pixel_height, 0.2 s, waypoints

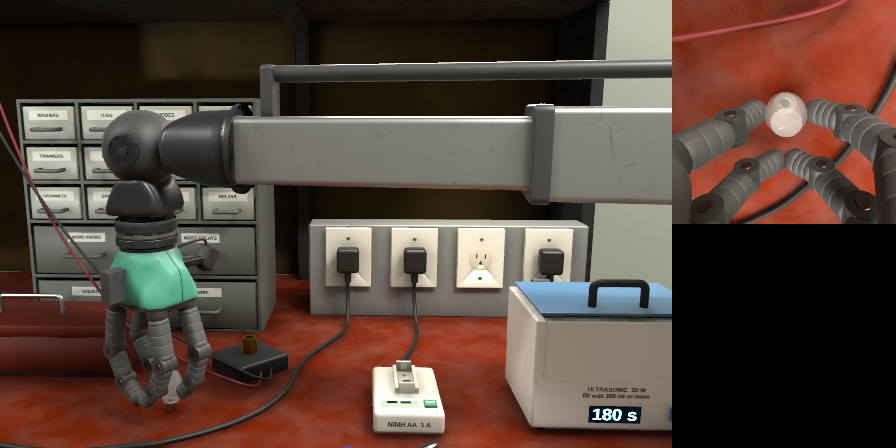R -188 282 611, 0 100 0, 83 0 -55, 23, tips 19 -18 147, 18 21 147, -18 7 147, -18 -7 147. Camera 316, 0 18 98, 100 0 0

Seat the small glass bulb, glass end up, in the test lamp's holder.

R155385035500500500482t500517493i500476490m500481488r500520488
